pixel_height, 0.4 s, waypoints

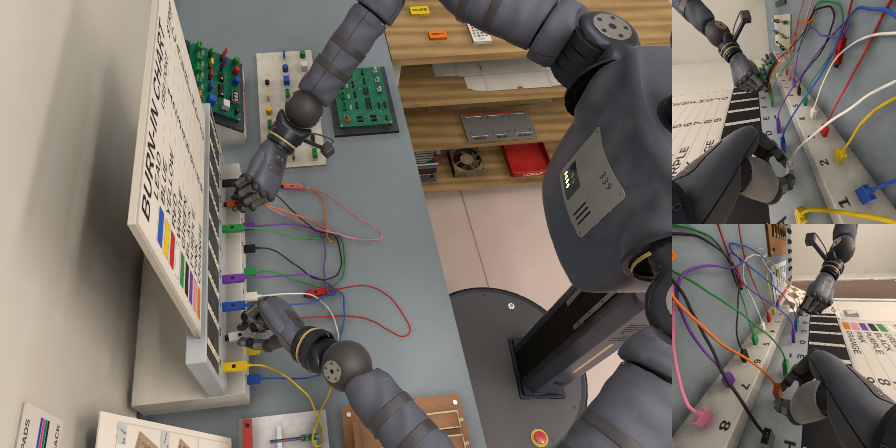R -175 866 588, -77 63 -14, 10 -9 -99, 1, tips 13 36 125, 16 59 126, 6 45 63, -10 43 56, -22 42 51. L -138 866 318, -82 56 -8, 16 9 -98, 2, tips 15 -35 124, 17 -59 126, 7 -45 63, -11 -43 56, -22 -42 51. Base. Camera 992, 2 85 53, 100 -2 0

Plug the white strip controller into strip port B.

R237201126500500500499t503512496i502488496m500500500r500500500l500500500 L243332127500500500498t501491498i500510497m500500500r500500500l501501500 B500500500
